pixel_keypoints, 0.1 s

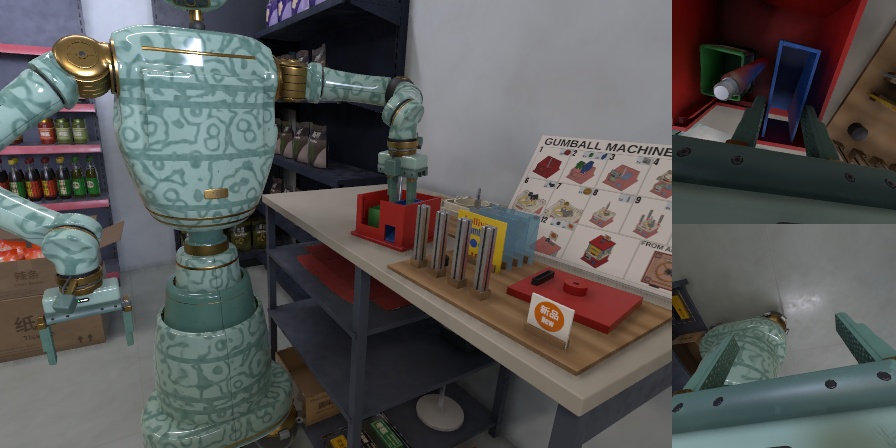R -448 226 714, -3 96 29, -86 13 -50, 110. L 157 -49 930, 5 93 36, 67 24 -70, 41. Base. Camera 1143, 3 -96 -29

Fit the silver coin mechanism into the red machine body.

R247593500 L565391499576470496553461503 B500500500
